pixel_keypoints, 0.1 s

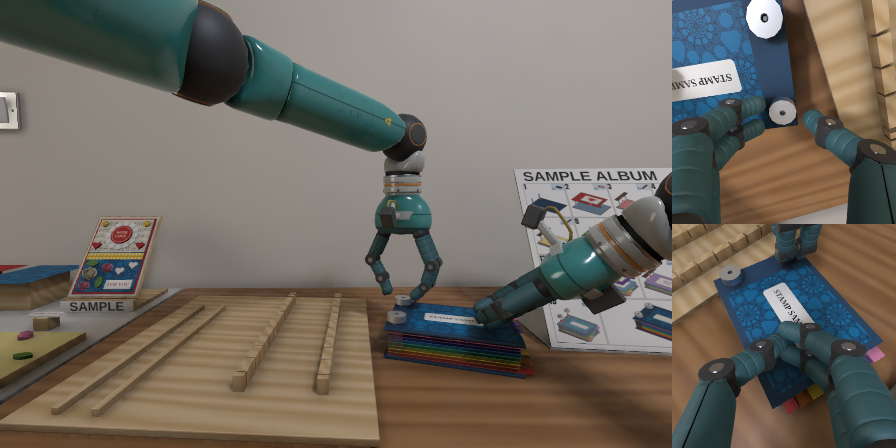R 197 116 426, -54 58 61, 72 -6 69, 0, tips 0 -5 145, 12 4 146, -12 3 146. L 106 101 527, 1 100 7, -86 -2 51, 33, tips 0 26 146, 12 -24 146, -12 -25 147. Base. Head 36 4. Camera 213, 0 -100 -8

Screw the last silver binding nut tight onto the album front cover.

R743567500649639499655634499t500502499i500498499m500500500 L565483501549594479580595522t500500500i500500500m500500500 B500500500
